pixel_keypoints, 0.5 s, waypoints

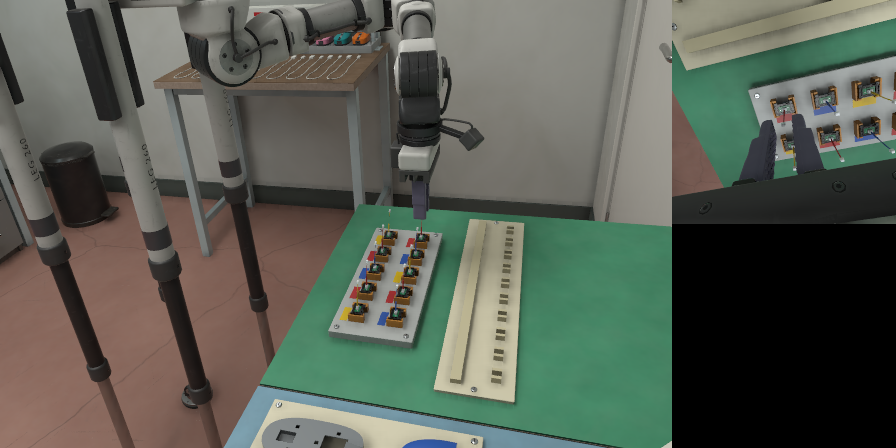R 142 -27 956, 9 86 50, -29 50 -81, 18. Base. Camera 1346, -8 -86 -50

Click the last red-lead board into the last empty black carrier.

R581314463587408481579437449 B500500500
